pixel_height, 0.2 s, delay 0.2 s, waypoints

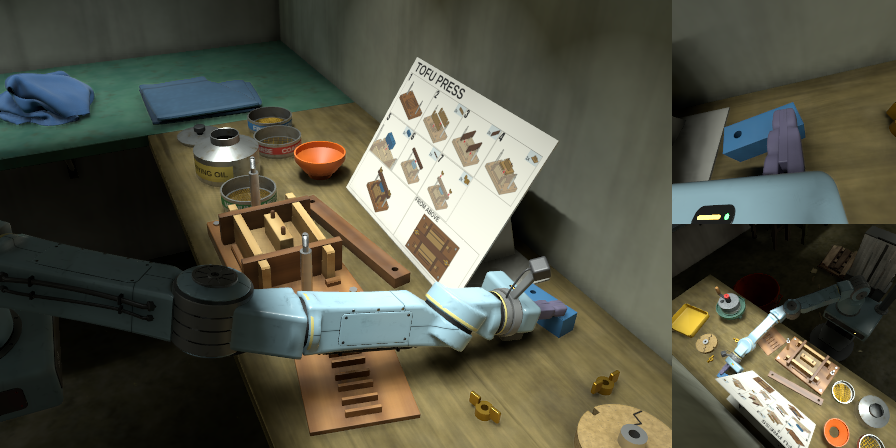R 333 623 739, 92 21 34, 35 -1 -94, 0. Camera 669, 0 54 84, 100 0 0

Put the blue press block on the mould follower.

R545309046497487508501
